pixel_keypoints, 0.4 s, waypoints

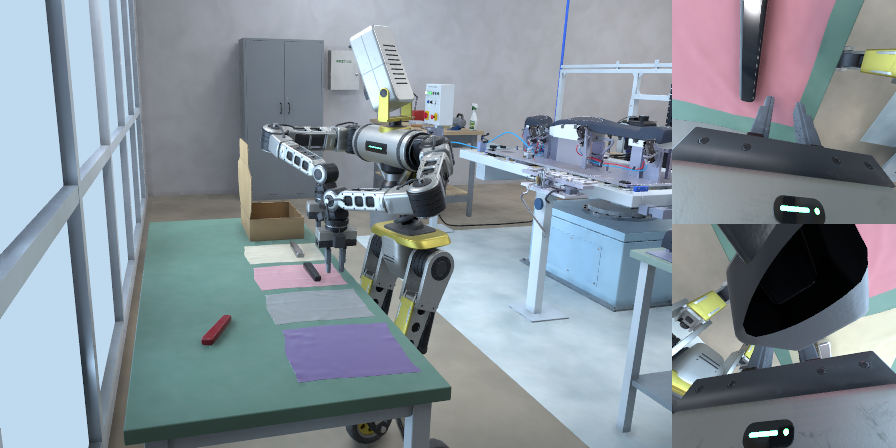R -34 49 1827, -2 97 26, -98 3 -18, 29. L -4 127 1710, -4 95 31, 96 -5 26, 28. Base. Camera 580, 2 -97 -25

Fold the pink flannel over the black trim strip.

R491493501498547502483549500 L501508505509567501493569501 B500500500
